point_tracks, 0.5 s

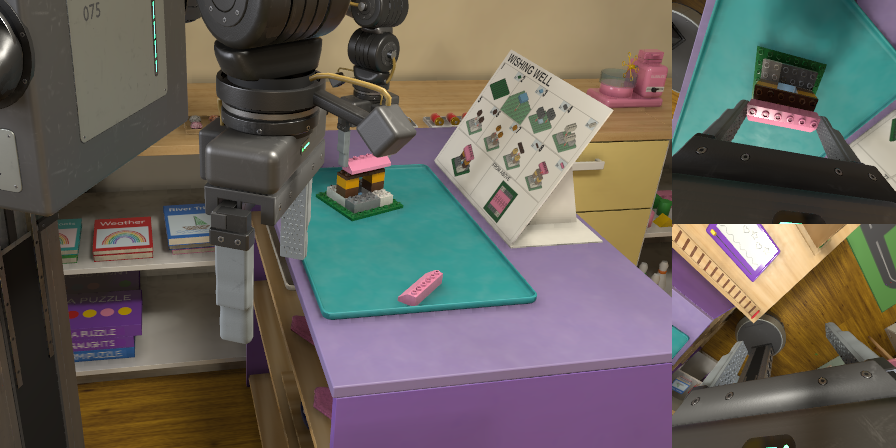R -49 40 556, -5 89 45, -26 42 -87, 110. L 58 -134 1498, -6 89 45, 82 -22 53, 94. Base. Camera 1437, 5 -89 -45
0: (269.6, 120.8, 0.502)
1: (294.7, 239.1, 0.612)
2: (233.0, 326.3, 0.499)
10: (369.0, 95.2, 1.444)
11: (387.2, 149.6, 1.528)
12: (340.6, 159.5, 1.467)
base: (0.000, 0.000, 0.000)

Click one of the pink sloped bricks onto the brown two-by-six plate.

0: (269.6, 121.0, 0.502)
1: (294.7, 239.2, 0.612)
2: (233.0, 326.5, 0.499)
10: (368.5, 100.6, 1.448)
11: (384.7, 155.0, 1.530)
12: (342.2, 164.2, 1.474)
